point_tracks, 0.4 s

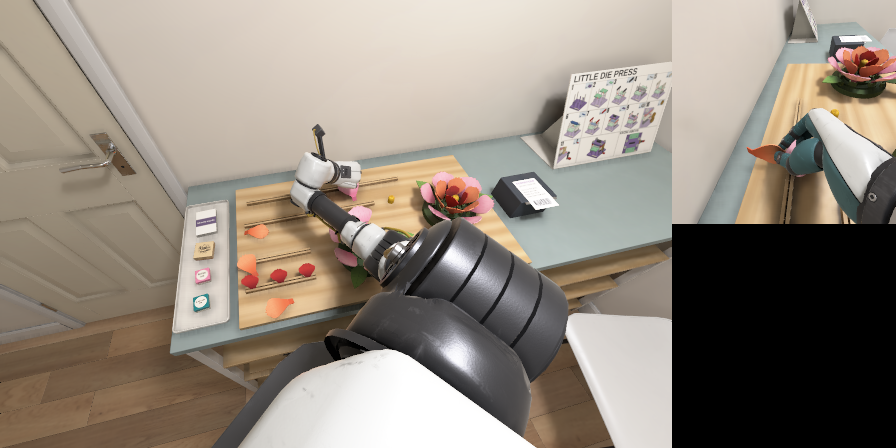R 25 -162 902, -11 -4 99, 99 -5 11, 0, tips 15 39 124, 17 52 125, 6 45 64, -10 41 57, -22 42 51. Base. Head -53 53. Camera 691, 0 -60 -80
0: (349.1, 166.1, 0.782)
1: (339.8, 172.2, 0.900)
2: (346.0, 172.1, 0.903)
3: (0.015, 0.039, 0.124)
4: (0.017, 0.052, 0.125)
5: (0.006, 0.045, 0.064)
6: (-0.010, 0.041, 0.057)
7: (-0.022, 0.042, 0.051)
base: (0.000, 0.000, 0.000)
head: (-0.926, 0.919)

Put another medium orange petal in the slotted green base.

0: (353.5, 155.7, 0.712)
1: (342.8, 163.9, 0.830)
2: (349.5, 163.7, 0.832)
3: (0.017, 0.049, 0.121)
4: (0.018, 0.045, 0.123)
6: (-0.011, 0.042, 0.057)
7: (-0.021, 0.041, 0.052)
